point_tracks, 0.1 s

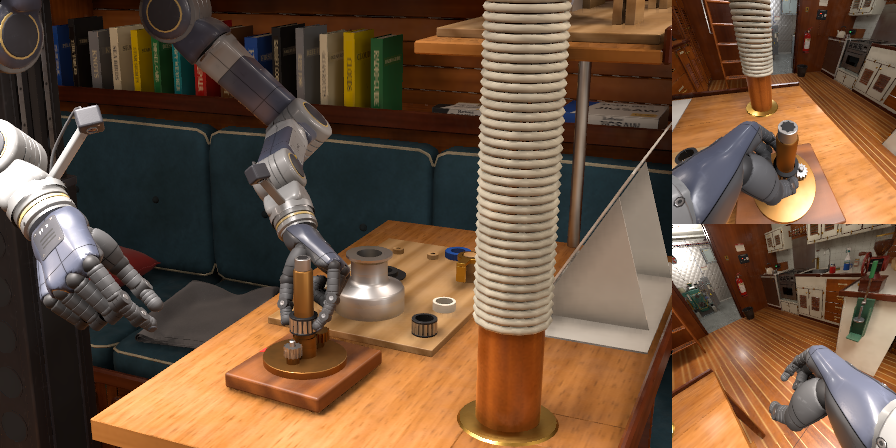R -190 87 942, 71 65 25, 6 30 -95, 20, tips 15 23 124, 15 71 125, 6 43 74, -10 41 66, -21 39 59. L -44 128 1265, -26 92 -29, -90 -12 43, 19, tips 15 -24 124, 15 -71 125, 7 -45 62, -10 -43 56, -22 -42 51. Base. Camera 1440, -1 -96 -29
0: (53.4, 232.0, 0.912)
1: (149.8, 302.0, 0.961)
2: (144.5, 317.3, 0.923)
3: (0.015, 0.023, 0.124)
4: (0.015, 0.071, 0.125)
5: (0.006, 0.043, 0.074)
6: (-0.010, 0.041, 0.066)
7: (-0.021, 0.039, 0.059)
10: (325.6, 235.6, 1.300)
11: (289.7, 315.1, 1.273)
12: (315.2, 319.9, 1.257)
13: (0.015, -0.024, 0.124)
14: (0.015, -0.071, 0.125)
15: (0.007, -0.045, 0.062)
16: (-0.010, -0.043, 0.056)
17: (-0.022, -0.042, 0.051)
base: (0.000, 0.000, 0.000)

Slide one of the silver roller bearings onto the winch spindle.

0: (53.4, 231.9, 0.912)
1: (149.8, 302.1, 0.961)
2: (144.5, 317.2, 0.923)
5: (0.006, 0.044, 0.075)
6: (-0.010, 0.040, 0.065)
7: (-0.021, 0.039, 0.060)
10: (325.3, 240.0, 1.302)
11: (294.6, 320.5, 1.273)
12: (310.0, 323.3, 1.263)
13: (0.017, -0.040, 0.120)
14: (0.017, -0.054, 0.121)
15: (0.007, -0.045, 0.063)
16: (-0.010, -0.044, 0.056)
17: (-0.021, -0.041, 0.052)
